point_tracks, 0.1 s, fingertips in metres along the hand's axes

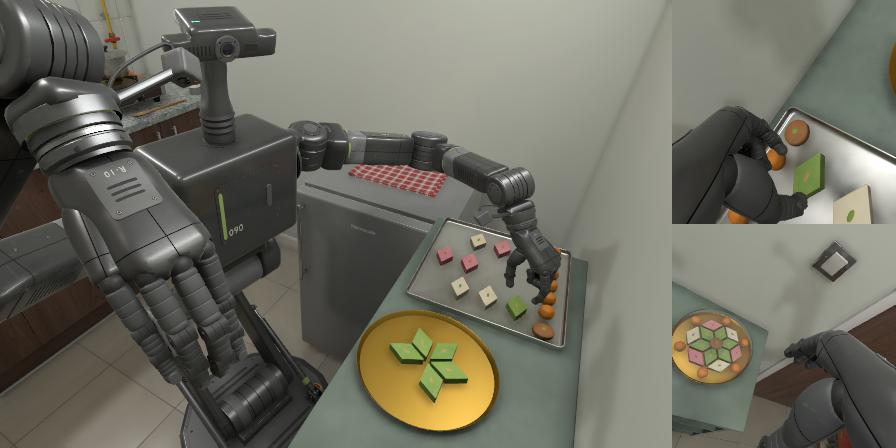R -125 75 339, -2 82 57, 75 39 -53, 96, tips 15 -12 123, 21 106 124, 4 106 125, -13 107 122, -28 104 102. L 395 140 851, -2 82 57, -58 -48 66, 28, tips 15 -17 125, 15 -76 125, 6 -44 74, -10 -40 66, -21 -39 59. Base. Camera 655, 2 -82 -57
0: (152.4, 187.2, 0.271)
1: (150.8, 280.2, 0.370)
2: (228.6, 350.2, 0.308)
3 thumb: (0.015, -0.012, 0.123)
4 index: (0.021, 0.106, 0.124)
5 middle: (0.004, 0.106, 0.125)
6 ring: (-0.013, 0.107, 0.122)
7 little: (-0.028, 0.104, 0.102)
10: (540.2, 244.5, 0.782)
11: (512.6, 283.0, 0.867)
12: (532.8, 296.3, 0.835)
13 thumb: (0.015, -0.017, 0.125)
14 index: (0.015, -0.076, 0.125)
15 middle: (0.006, -0.044, 0.074)
16 ring: (-0.010, -0.040, 0.066)
17 little: (-0.021, -0.039, 0.059)
base: (0.000, 0.000, 0.000)

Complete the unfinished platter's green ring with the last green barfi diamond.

0: (152.4, 187.4, 0.271)
1: (150.6, 280.4, 0.369)
2: (228.5, 350.5, 0.308)
10: (539.1, 246.9, 0.785)
11: (511.6, 285.0, 0.869)
12: (531.8, 298.5, 0.837)
15 middle: (0.006, -0.044, 0.073)
16 ring: (-0.010, -0.040, 0.065)
17 little: (-0.021, -0.040, 0.060)
